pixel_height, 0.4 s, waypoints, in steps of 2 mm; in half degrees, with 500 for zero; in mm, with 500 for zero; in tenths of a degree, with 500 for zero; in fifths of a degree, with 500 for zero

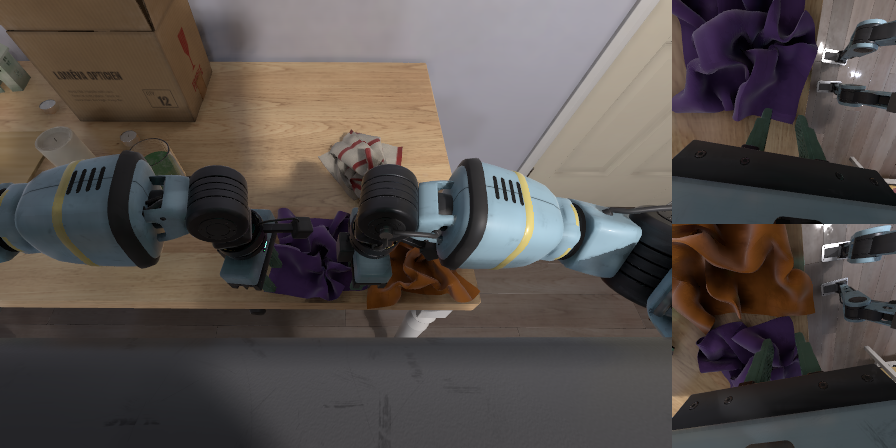R 35 527 225, -13 99 -1, 5 0 -100, 31. L -110 527 223, 14 99 -1, -14 1 -99, 34. Base. Head 0 58. Camera 1337, 0 85 53, 100 0 0

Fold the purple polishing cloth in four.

R356278392 L273279392
